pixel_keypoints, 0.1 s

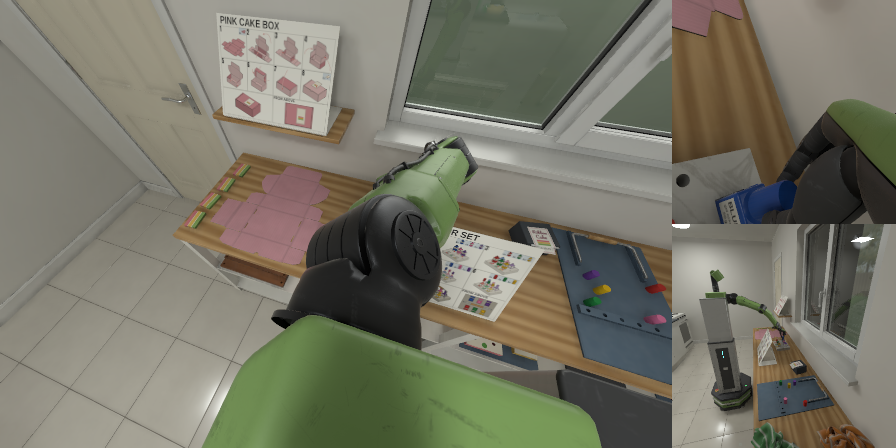R 208 -122 961, 21 50 84, -39 -75 54, 11, tips 15 29 125, 15 64 125, 7 44 73, -10 40 65. Base. Head -72 56. Camera 1584, 0 -56 -83

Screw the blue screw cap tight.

R547428500548458504546453496t502518494i503482494m500500497r500500497 B500500500
